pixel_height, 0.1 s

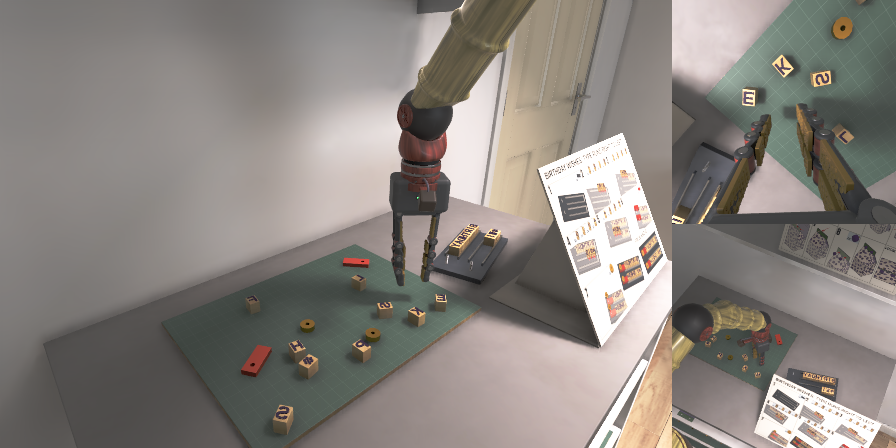R 137 373 635, 0 100 1, -100 0 0, 34. Base. Camera 445, 0 40 91, 100 1 0

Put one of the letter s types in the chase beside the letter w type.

R395279072500489500500 B500500500
